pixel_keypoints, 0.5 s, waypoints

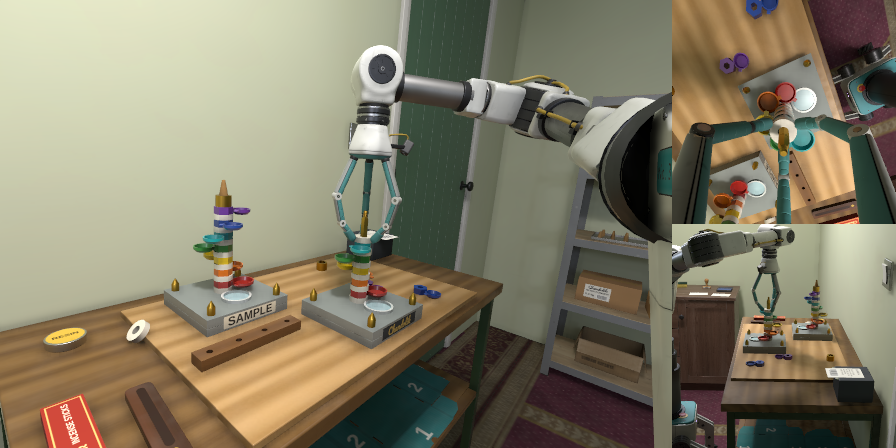R 52 21 648, -7 98 18, -9 17 -98, 33, tips 0 -23 199, 19 11 199, -20 11 199. Base. Camera 310, 7 -98 -18

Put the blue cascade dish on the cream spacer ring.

R534363479529458489529463470t500495501i504503500m495504500 B500501500
